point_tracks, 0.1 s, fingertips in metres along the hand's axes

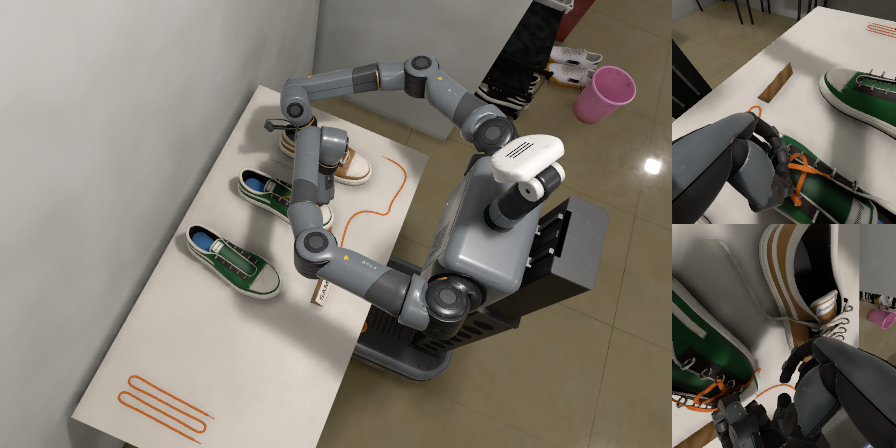R -48 -144 1474, 21 97 13, 32 -20 92, 4, tips 17 32 107, 25 61 109, 6 44 74, -13 41 67. L -96 -72 1476, -64 19 74, -44 -89 -14, 0, tips 17 -39 108, 24 -50 109, 6 -45 63, -14 -43 56. Base. Camera 1452, 11 -34 -93
0: (308.8, 130.5, 1.458)
1: (316.6, 172.8, 1.463)
2: (319.6, 171.8, 1.486)
3 thumb: (0.017, 0.032, 0.107)
4 index: (0.025, 0.061, 0.109)
5 middle: (0.006, 0.044, 0.074)
6 ring: (-0.013, 0.041, 0.067)
10: (327.7, 187.4, 1.387)
11: (299.6, 194.5, 1.475)
12: (302.7, 200.8, 1.478)
13 thumb: (0.017, -0.039, 0.108)
14 index: (0.024, -0.050, 0.109)
15 middle: (0.006, -0.045, 0.063)
16 ring: (-0.014, -0.043, 0.056)
base: (0.000, 0.000, 0.000)

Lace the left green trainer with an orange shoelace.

0: (308.7, 130.5, 1.458)
1: (316.5, 172.8, 1.463)
2: (319.5, 171.9, 1.486)
10: (328.3, 189.2, 1.387)
11: (300.2, 196.3, 1.474)
12: (303.3, 202.6, 1.477)
13 thumb: (0.018, -0.045, 0.105)
14 index: (0.024, -0.045, 0.106)
